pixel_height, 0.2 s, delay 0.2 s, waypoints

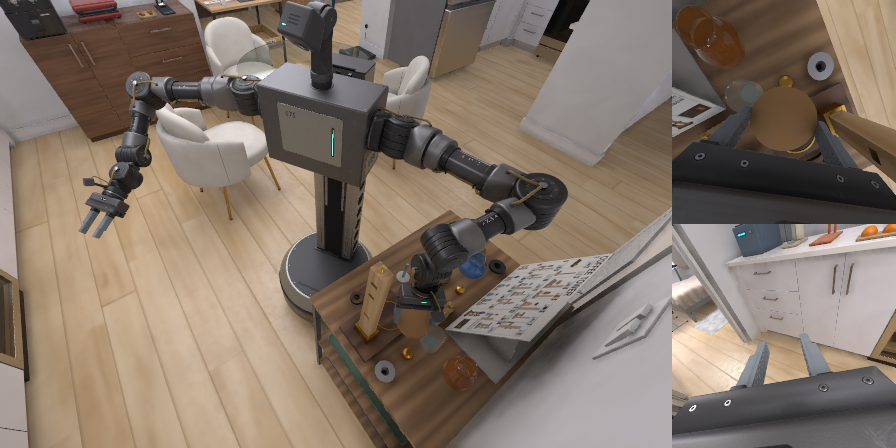R -754 763 590, -31 33 -89, -94 0 33, 44. L 234 809 333, -1 98 -22, -100 0 8, 88. Base. Camera 953, 2 77 64, 100 -2 0

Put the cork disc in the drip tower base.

R089231190500499500500 L394308087500533500495 B501500500
